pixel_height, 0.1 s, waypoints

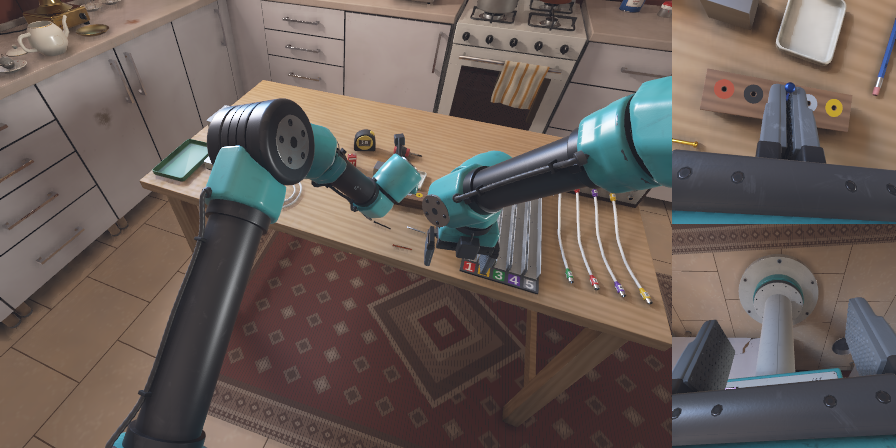R 230 545 430, 0 100 0, 98 0 -18, 94. L 173 626 753, 20 67 71, 96 0 -27, 3. Camera 702, 0 72 69, 100 0 0

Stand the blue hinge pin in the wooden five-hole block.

L399185066500500500497
